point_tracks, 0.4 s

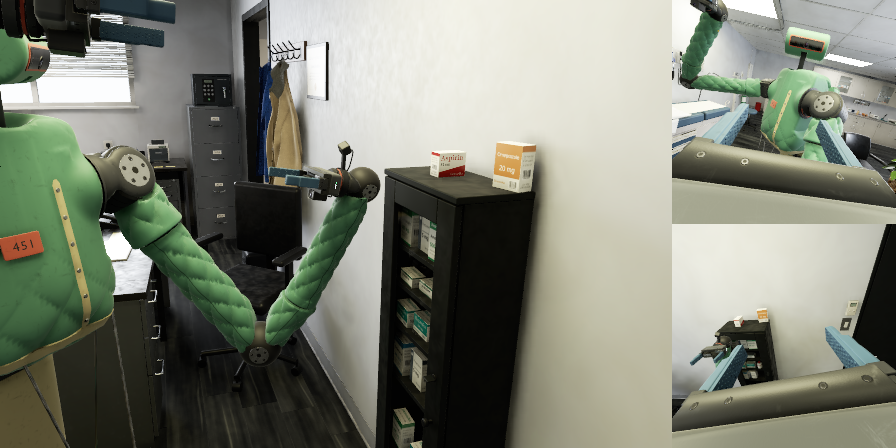R -209 -233 593, 91 1 41, 41 10 -91, 110. L -119 -106 1113, -87 -6 -48, -45 -26 85, 95. Camera 1591, 1 -96 -28
0: (39.8, 6.3, 0.544)
1: (152.8, 37.7, 0.652)
2: (163.2, 9.6, 0.534)
10: (329.0, 180.5, 1.171)
11: (272.1, 170.5, 1.163)
12: (291.0, 179.8, 1.064)

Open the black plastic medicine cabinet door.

0: (38.4, 6.3, 0.542)
1: (151.8, 37.6, 0.651)
2: (162.0, 9.3, 0.533)
10: (332.2, 227.1, 1.129)
11: (284.3, 202.7, 1.171)
12: (280.4, 210.0, 1.065)
